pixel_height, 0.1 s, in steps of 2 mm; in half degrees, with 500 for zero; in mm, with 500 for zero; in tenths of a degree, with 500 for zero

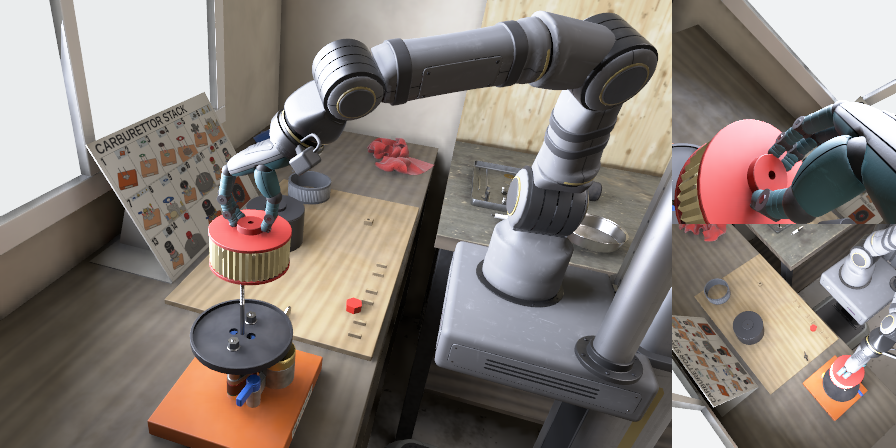R -81 305 532, 0 100 1, -94 0 35, 27, tips 13 17 104, 20 57 105, 5 56 105. Base. Camera 1430, 4 49 87, 100 -9 0

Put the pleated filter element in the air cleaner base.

R240245550499493500485t501515497i499492498m500494498 B500500500
